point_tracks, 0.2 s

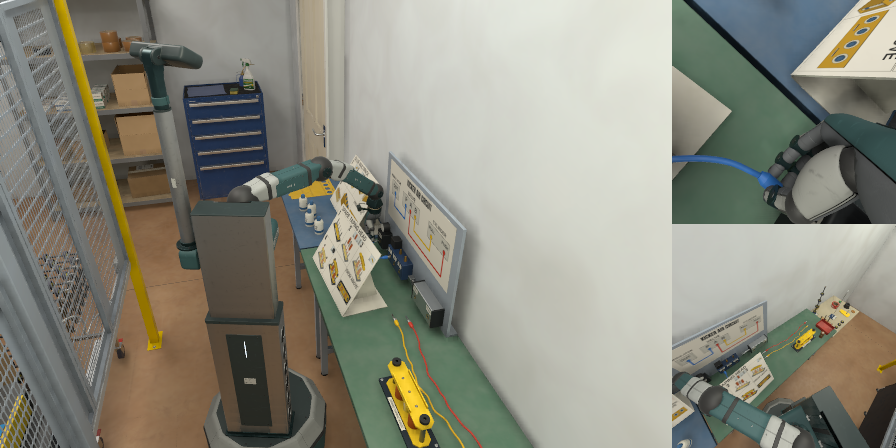R 170 74 2136, 15 99 -9, -18 12 98, 7, tips 16 38 123, 23 60 125, 4 59 124. Base. Camera 1234, 0 -86 -52
0: (367.6, 213.6, 2.147)
1: (372.2, 238.6, 2.123)
2: (370.7, 239.0, 2.149)
3: (0.016, 0.038, 0.123)
4: (0.023, 0.060, 0.125)
5: (0.004, 0.059, 0.124)
base: (0.000, 0.000, 0.000)

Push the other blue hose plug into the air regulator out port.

0: (369.0, 213.4, 2.147)
1: (373.5, 238.5, 2.127)
2: (372.4, 238.8, 2.147)
3: (0.019, 0.067, 0.108)
4: (0.021, 0.045, 0.119)
5: (0.005, 0.044, 0.116)
